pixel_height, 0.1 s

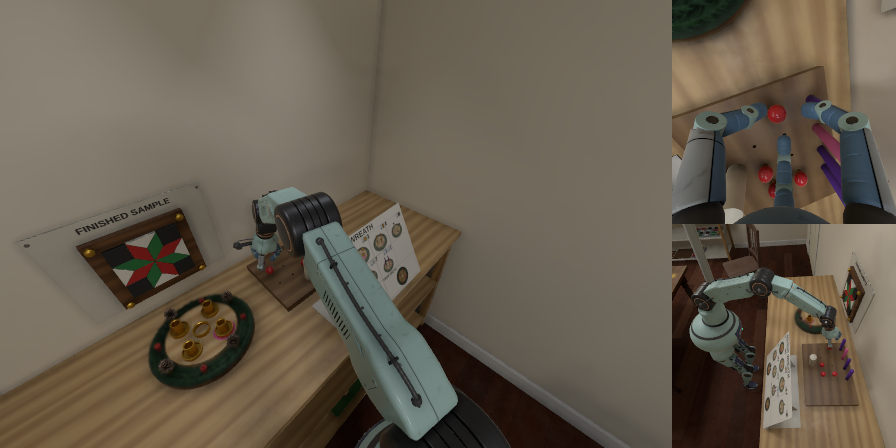R -267 676 677, -22 97 13, 4 -12 99, 45, tips 0 -30 146, 27 15 147, -27 16 147. Base. Camera 782, 0 60 80, 100 0 0

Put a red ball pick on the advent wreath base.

R267260092500500500501t500500500i501501500m500500500 B500500500
